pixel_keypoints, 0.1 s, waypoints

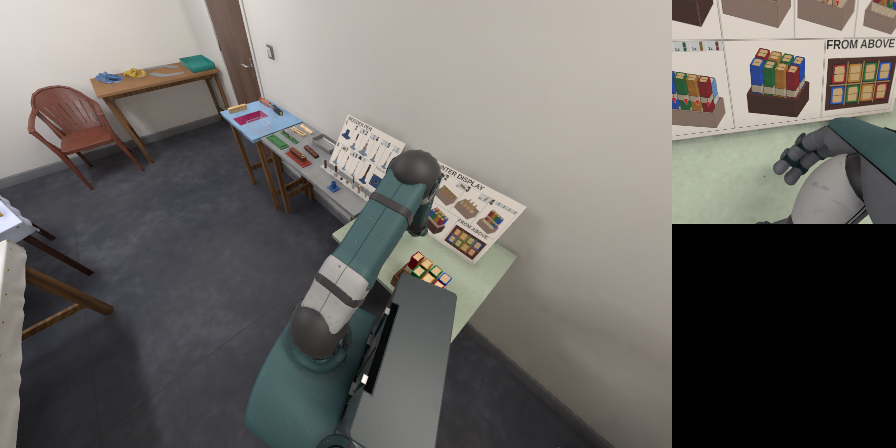R 314 35 984, -31 21 93, 95 14 28, 48, tips 15 15 124, 24 79 125, 7 79 125. Base. Head -64 50. Camera 855, 0 -64 -77

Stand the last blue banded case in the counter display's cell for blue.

R588502500564509502576512498t500499500i500500500m500500500 B504500492 E502500
